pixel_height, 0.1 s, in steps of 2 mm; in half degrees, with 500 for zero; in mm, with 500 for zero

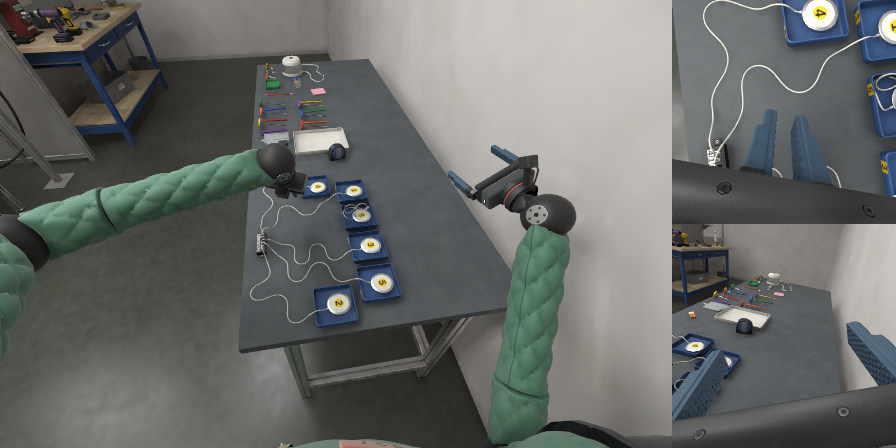R 338 419 584, -35 7 93, 86 -38 35, 110. L -134 575 655, 1 87 50, 98 9 -18, 15. Camera 1588, 0 74 68, 100 0 0

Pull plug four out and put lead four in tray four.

R473162584500500500500 L273199494501480494500
